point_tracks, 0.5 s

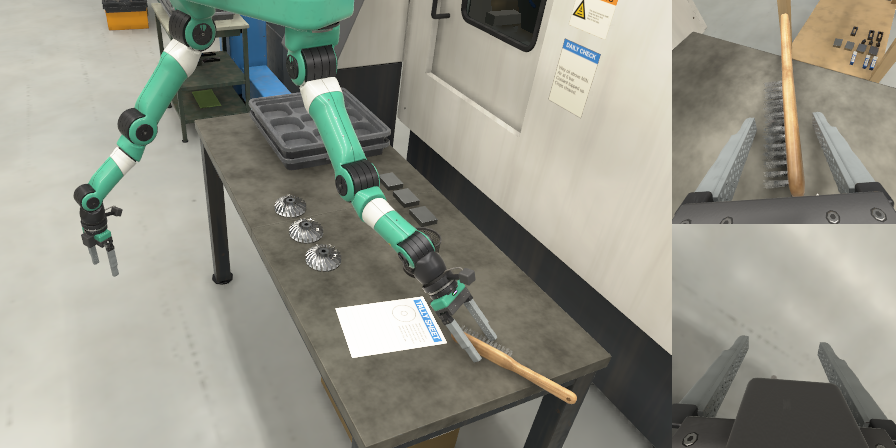R -691 126 1726, -4 81 58, -82 -36 44, 80. L 306 253 1203, 57 82 2, -61 44 -66, 64. Base. Camera 1627, 4 -81 -58
0: (96.2, 232.8, 1.656)
1: (115.1, 271.6, 1.703)
2: (93.5, 258.6, 1.748)
10: (449.0, 297.3, 1.201)
11: (472.7, 356.2, 1.175)
12: (490.6, 332.7, 1.231)
base: (0.000, 0.000, 0.000)

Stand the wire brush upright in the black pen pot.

0: (96.2, 232.7, 1.656)
1: (115.1, 271.5, 1.704)
2: (93.5, 258.5, 1.748)
10: (449.1, 297.1, 1.201)
11: (479.5, 347.1, 1.196)
12: (484.1, 341.1, 1.210)
